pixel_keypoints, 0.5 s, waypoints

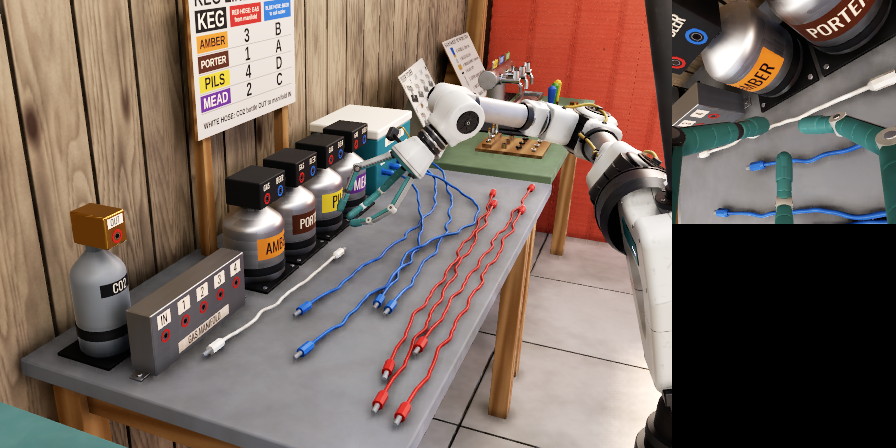R 27 -20 1398, -73 66 15, 66 65 37, 30, tips 0 -22 200, 18 11 200, -18 11 200. Base. Camera 643, 0 -93 -37

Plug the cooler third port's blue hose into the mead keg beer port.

R519497473481570436498586454t500499500i501500500m500500500 B500500500
